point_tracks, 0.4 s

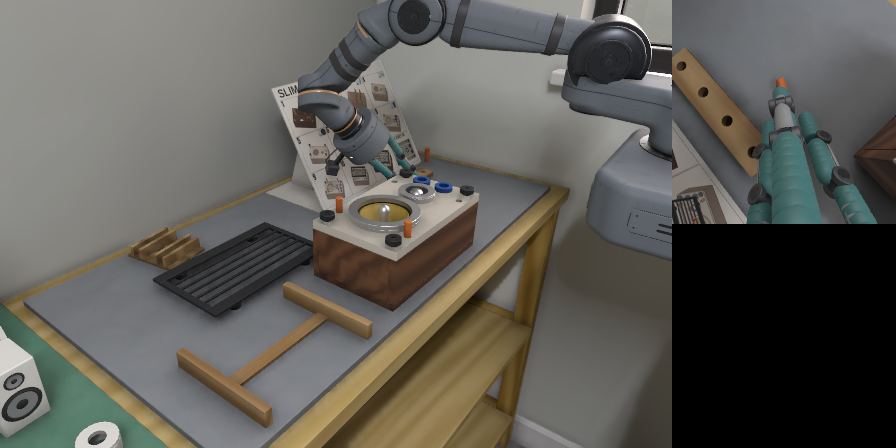R 158 -85 1166, 64 53 56, 65 0 -76, 29. Base. Camera 524, 0 -89 -47
0: (374.5, 150.3, 1.099)
1: (399.4, 184.3, 1.184)
2: (416.5, 183.2, 1.147)
base: (0.000, 0.000, 0.000)

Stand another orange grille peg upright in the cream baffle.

0: (382.2, 155.6, 1.103)
1: (405.5, 188.7, 1.191)
2: (423.2, 187.5, 1.154)
